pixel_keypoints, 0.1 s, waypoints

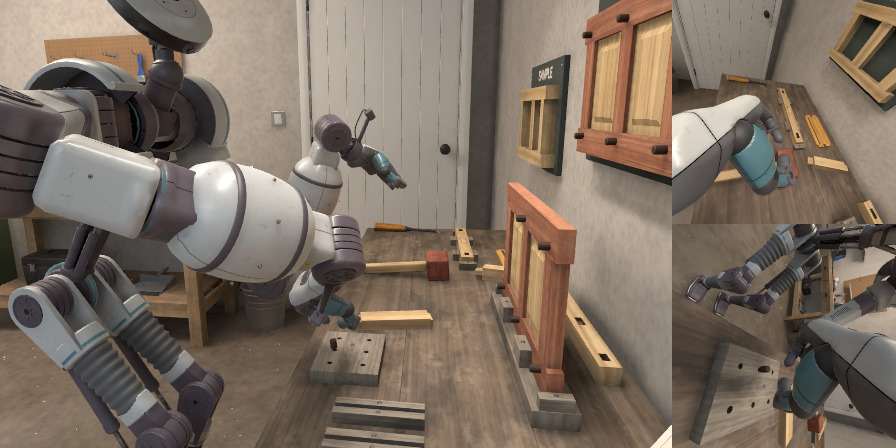R 2 186 941, 46 63 63, -77 -7 63, 11, tips 24 36 133, 26 81 135, 9 54 93. L 185 -97 1349, 71 70 -11, -20 4 -98, 12, tips 24 -35 133, 26 -81 136, 9 -54 93. Base. Camera 466, -2 -98 -22

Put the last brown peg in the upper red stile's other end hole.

R466600499503655498489647502t500499500i500500500m500500500 L535401501566445497567446503t501500500i500500501m500500499 B500500500
